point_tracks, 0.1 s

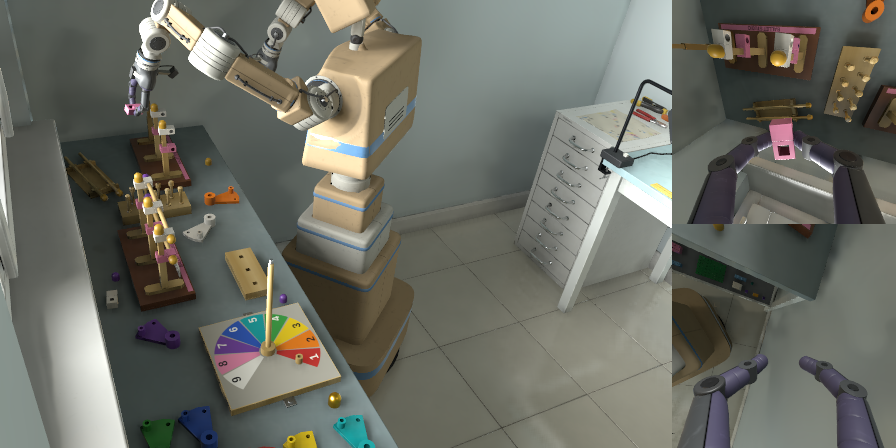R -273 -461 2092, -41 63 65, -57 -74 35, 35, tips 0 -27 146, 0 25 146. L -544 -317 1677, -42 63 65, 47 77 -44, 18, tips 0 16 145, 0 -18 146. Base. Camera 1051, 9 -81 -58
0: (266.5, 58.1, 2.014)
1: (258.8, 92.2, 2.083)
2: (250.1, 81.4, 2.102)
3: (0.000, -0.027, 0.146)
4: (0.000, 0.025, 0.146)
10: (143.9, 71.3, 1.598)
11: (136.8, 111.1, 1.668)
12: (132.3, 101.6, 1.685)
13: (0.000, 0.016, 0.145)
14: (0.000, -0.018, 0.146)
base: (0.000, 0.000, 0.000)

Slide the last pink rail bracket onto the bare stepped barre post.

0: (266.5, 58.1, 2.014)
1: (258.8, 92.2, 2.083)
2: (250.2, 81.4, 2.102)
4: (0.000, 0.026, 0.146)
10: (144.1, 71.2, 1.598)
11: (136.1, 109.1, 1.671)
12: (133.3, 103.4, 1.682)
13: (0.000, -0.005, 0.135)
14: (0.000, 0.014, 0.130)
base: (0.001, 0.001, -0.020)
